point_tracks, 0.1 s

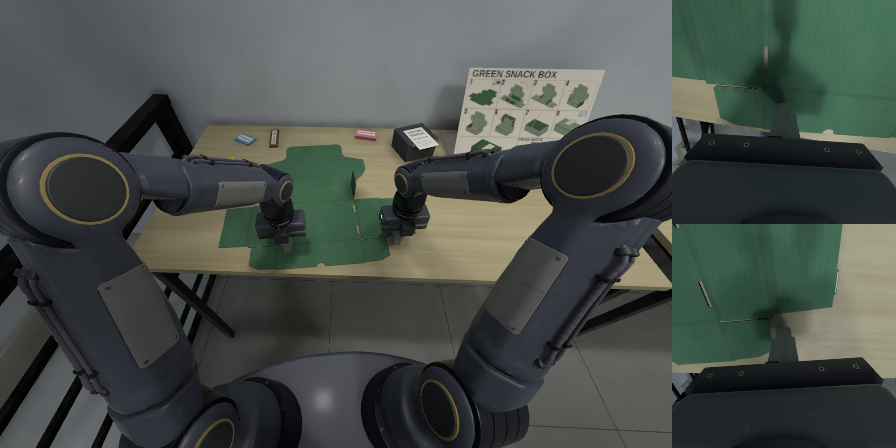R 166 43 718, 0 62 79, 100 -7 5, 0. L -129 60 697, 0 62 79, 100 -7 5, 0. Base. Head -5 52. Camera 615, 0 -62 -79
0: (404.7, 210.0, 0.623)
1: (392.0, 238.9, 0.717)
2: (399.1, 238.3, 0.719)
10: (278.9, 216.9, 0.602)
11: (290.2, 245.3, 0.697)
12: (282.6, 245.9, 0.696)
base: (0.000, 0.000, 0.000)
head: (-0.086, 0.907)

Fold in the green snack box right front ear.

0: (403.4, 212.6, 0.631)
1: (391.0, 240.9, 0.725)
2: (398.2, 240.4, 0.726)
10: (279.9, 220.6, 0.613)
11: (290.9, 248.1, 0.708)
12: (283.5, 248.6, 0.707)
